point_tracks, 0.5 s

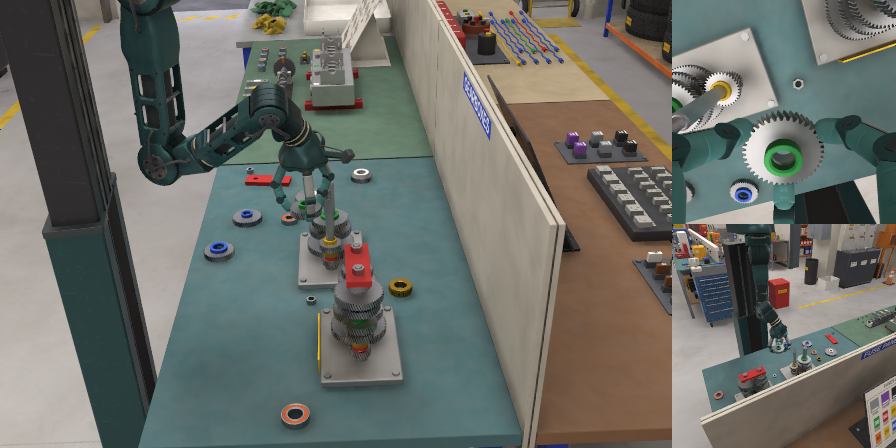R -60 -35 1459, 3 87 49, -74 35 -58, 56, tips 0 -36 152, 31 18 152, -32 18 152. Base. Camera 914, -4 -87 -50
0: (301.6, 150.6, 1.400)
1: (319.1, 199.2, 1.481)
2: (290.4, 212.0, 1.437)
3: (0.000, -0.036, 0.152)
4: (0.031, 0.018, 0.152)
5: (-0.032, 0.018, 0.152)
base: (0.000, 0.000, 0.000)

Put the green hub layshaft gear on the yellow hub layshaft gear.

0: (324.1, 118.2, 1.450)
1: (336.5, 167.4, 1.529)
2: (316.2, 177.3, 1.492)
3: (0.000, -0.026, 0.149)
4: (0.019, 0.011, 0.148)
5: (-0.018, 0.011, 0.147)
